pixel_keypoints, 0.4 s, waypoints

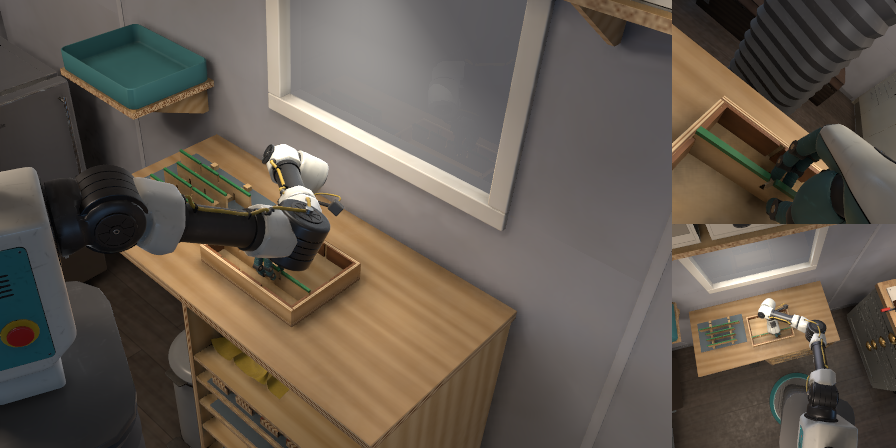R -130 97 1605, -6 79 61, -68 42 -60, 16, tips 15 31 125, 23 62 125, 6 62 125, -10 42 58, -22 40 53. Base. Camera 1974, 3 -79 -62

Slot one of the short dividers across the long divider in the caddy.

R440498498446558499432571497i500500500m500500500r500499506l501499505 B500501500
